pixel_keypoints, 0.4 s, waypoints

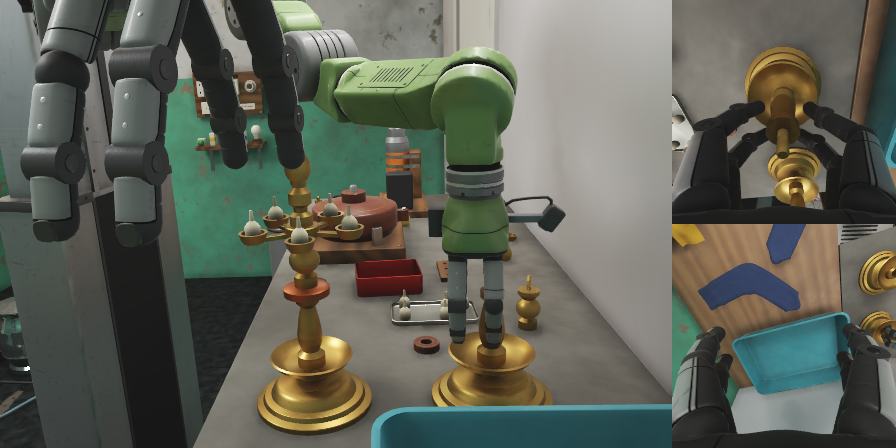R -67 -26 292, 6 96 27, 31 -27 91, 126, tips 18 -74 147, 18 74 147, -18 74 147, -18 -74 147. L 156 112 678, 7 96 26, -22 27 -94, 41, tips 19 28 145, 18 -29 146, -18 -22 146, -18 22 146. Base. Camera 391, -6 -96 -27

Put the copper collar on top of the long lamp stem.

R330085500 L638489500637659504637627497t500499501i500501500m500494501r500506501 B500500500
